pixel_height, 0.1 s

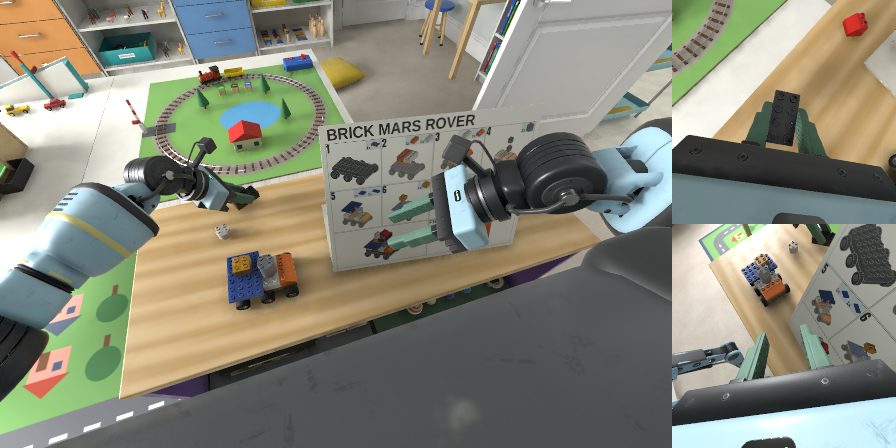R 99 359 239, -73 68 9, 13 1 99, 41. L -227 502 436, 46 76 46, 71 0 -71, 31. Base. Camera 545, 0 82 57, 100 0 0

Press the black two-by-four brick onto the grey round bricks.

R396228185 L242191054500500500470 B500500500
